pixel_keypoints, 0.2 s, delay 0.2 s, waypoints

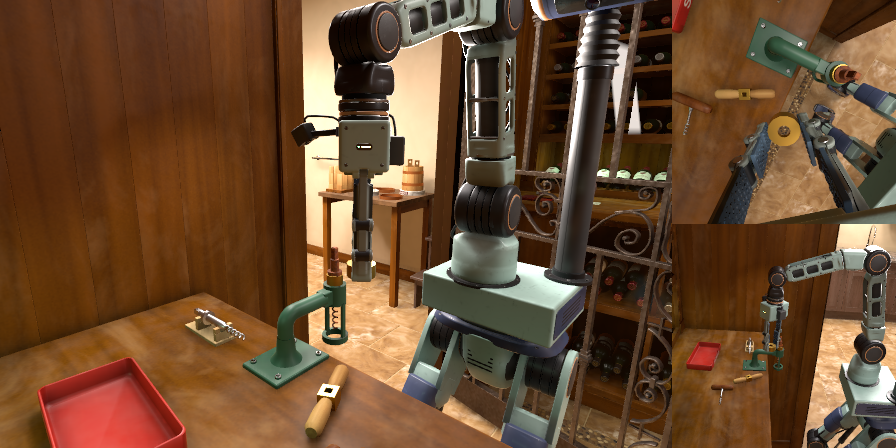R 34 48 538, 0 97 23, 4 -23 97, 38. Base. Camera 338, 0 -97 -23

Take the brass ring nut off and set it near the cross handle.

R555527375545684389558657371 B500500500
